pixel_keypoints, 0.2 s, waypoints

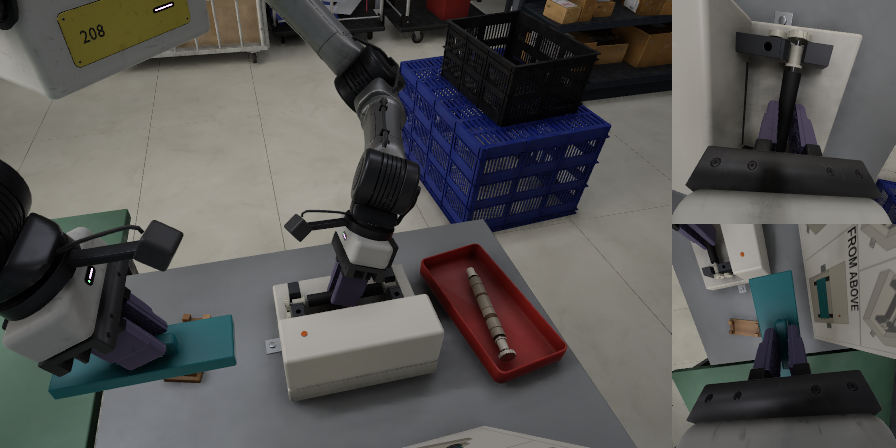R -173 104 420, 42 61 67, 21 66 -73, 13. L 11 97 679, -30 88 37, -20 -44 87, 17. Base. Camera 583, -1 -74 -67

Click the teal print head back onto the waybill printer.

R189562499306658488304686511 L534489500503586507511613493 B500500500
